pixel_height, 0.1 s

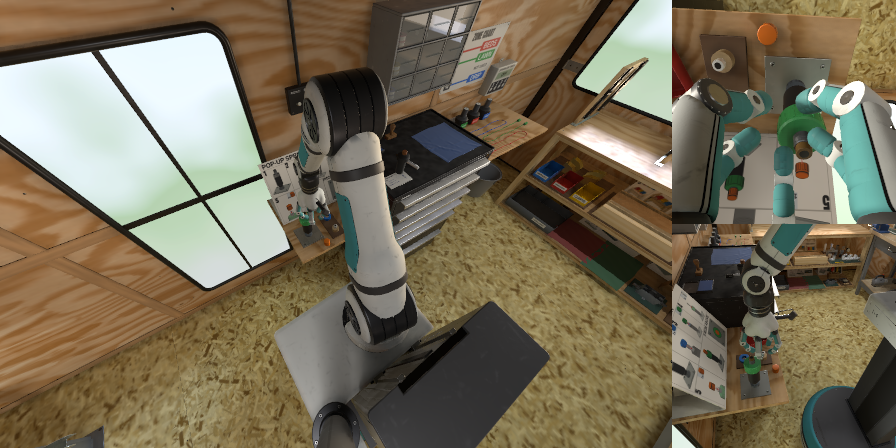R -89 731 559, 1 100 0, -94 1 34, 43, tips 0 -29 146, 28 -9 147, 17 24 146, -18 24 146, -28 -9 146. Camera 912, 0 82 58, 100 0 0

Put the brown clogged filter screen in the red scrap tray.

R308211187500539501501t500499500i500500500m501500500r500500500l500500500
